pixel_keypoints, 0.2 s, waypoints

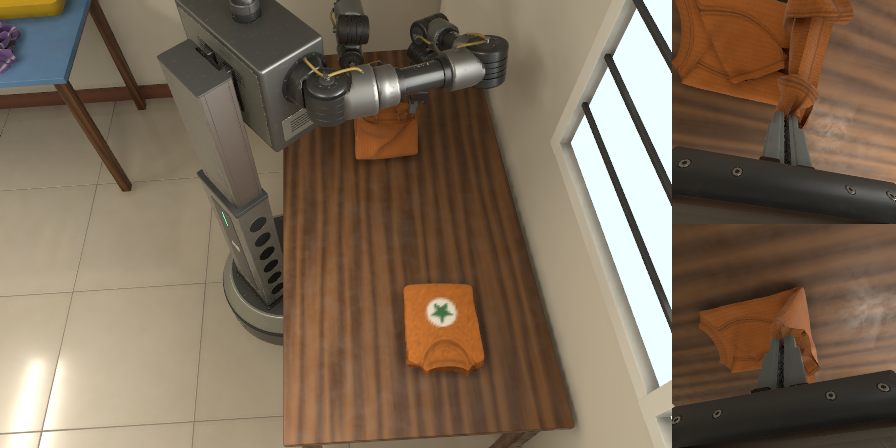R 235 -356 1682, -4 52 85, 5 85 -52, 4. L 81 -349 1686, 20 58 79, 3 80 -60, 3. Base. Camera 1427, -4 -53 -85

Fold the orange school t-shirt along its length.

R580274511573317508574321511 L517277511524325511524321508 B500500500
